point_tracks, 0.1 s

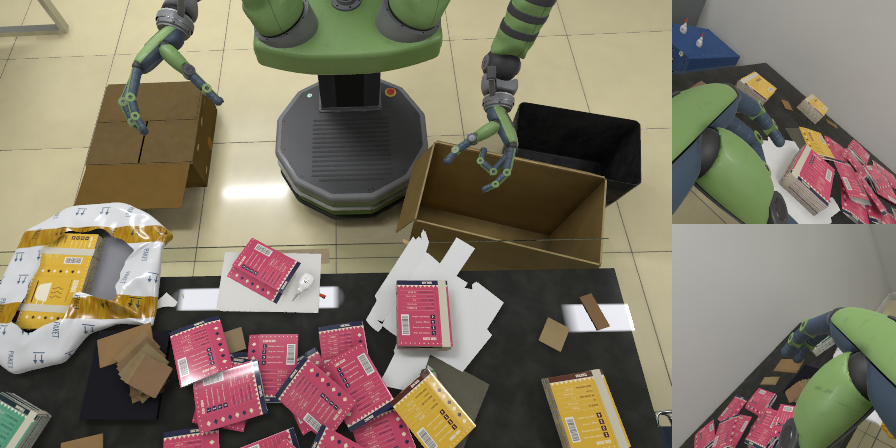R -275 -197 788, 40 92 6, -89 40 -23, 118, tips 15 -28 141, 23 110 144, 6 110 144. L 284 -111 954, -65 75 14, -68 -65 35, 57, tips 15 9 145, 15 -92 144, 7 -34 81. Camera 1035, -5 -42 -91
0: (150.9, 48.0, 0.781)
1: (216.5, 98.5, 0.803)
2: (141.0, 125.3, 0.772)
3: (0.015, -0.028, 0.141)
4: (0.023, 0.110, 0.144)
5: (0.006, 0.110, 0.144)
10: (506.5, 127.4, 0.937)
11: (453.6, 160.3, 0.967)
12: (481.6, 182.1, 0.940)
13: (0.015, 0.009, 0.145)
14: (0.015, -0.092, 0.144)
15: (0.007, -0.034, 0.081)

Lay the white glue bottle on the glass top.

0: (150.9, 48.1, 0.781)
1: (216.5, 98.5, 0.803)
2: (141.1, 125.4, 0.772)
10: (474.0, 142.6, 0.937)
11: (426.2, 179.4, 0.972)
12: (450.5, 197.5, 0.951)
13: (0.015, 0.002, 0.145)
14: (0.015, -0.080, 0.144)
15: (0.007, -0.034, 0.080)
